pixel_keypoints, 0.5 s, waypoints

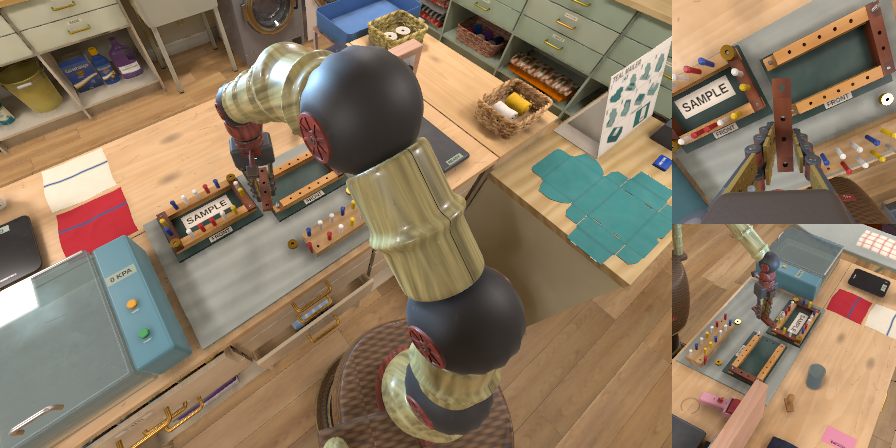R -193 -92 853, -1 52 86, 97 -19 12, 25. Camera 838, 0 -51 -86

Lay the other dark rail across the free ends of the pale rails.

R421398593424443581436435586
